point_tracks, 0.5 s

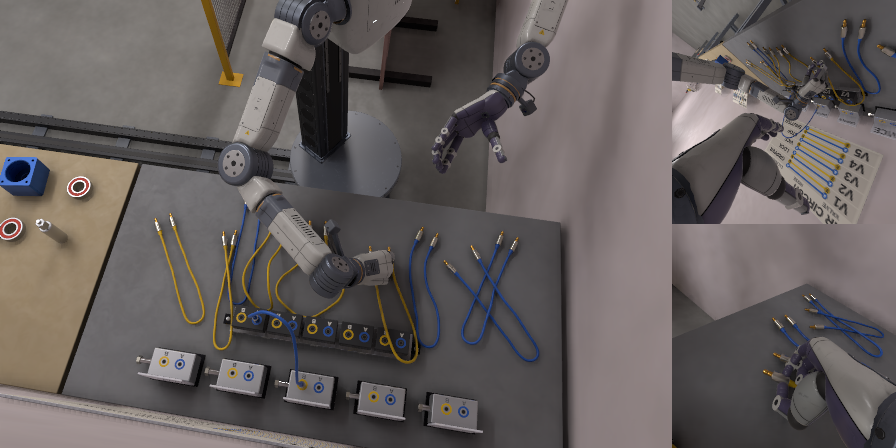R 89 89 1230, -1 7 100, 99 -16 2, 2, tips 18 35 106, 18 58 108, 6 45 63, -10 41 57, -22 41 52. L 261 -120 973, -16 90 -40, 84 -9 -54, 96, tips 15 12 123, 21 -106 124, 4 -106 125, -13 -107 122, -28 -104 102. Base. Camera 1184, -1 -38 -92
0: (375.8, 259.6, 1.110)
1: (367.1, 260.3, 1.230)
2: (375.8, 258.9, 1.230)
3: (0.018, 0.035, 0.106)
4: (0.018, 0.058, 0.108)
5: (0.006, 0.045, 0.063)
6: (-0.010, 0.041, 0.057)
7: (-0.022, 0.041, 0.052)
10: (472.9, 110.6, 1.020)
11: (500.3, 156.2, 0.941)
12: (441.4, 165.6, 1.004)
13: (0.015, 0.012, 0.123)
14: (0.021, -0.106, 0.124)
15: (0.004, -0.106, 0.125)
16: (-0.013, -0.107, 0.122)
17: (-0.028, -0.104, 0.102)
base: (0.000, 0.000, 0.000)

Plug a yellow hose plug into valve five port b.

0: (368.2, 239.3, 1.060)
1: (362.7, 255.2, 1.173)
2: (371.3, 253.7, 1.174)
3: (0.019, 0.046, 0.101)
4: (0.020, 0.048, 0.102)
5: (0.006, 0.044, 0.063)
6: (-0.010, 0.043, 0.056)
7: (-0.021, 0.041, 0.052)
10: (472.9, 110.5, 1.020)
11: (500.3, 156.2, 0.941)
12: (441.4, 165.6, 1.004)
